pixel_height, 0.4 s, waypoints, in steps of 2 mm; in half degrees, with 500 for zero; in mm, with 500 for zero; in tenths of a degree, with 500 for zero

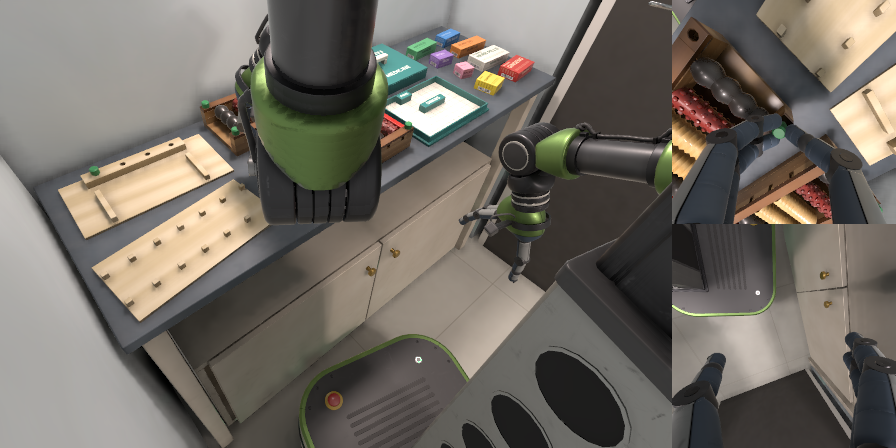R 349 625 492, -11 98 18, -50 -21 84, 126, tips 0 -75 146, 12 74 147, -12 74 147. L -109 477 609, 0 100 1, -100 0 7, 3, tips 0 9 144, 12 -11 146, -12 -11 146. Base. Camera 1350, 4 76 65, 100 -5 0

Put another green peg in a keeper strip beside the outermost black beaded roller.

R490245362500500500500i500500500m500500500 L267144434500500500506t500506501i500496501m500497500 B500500500
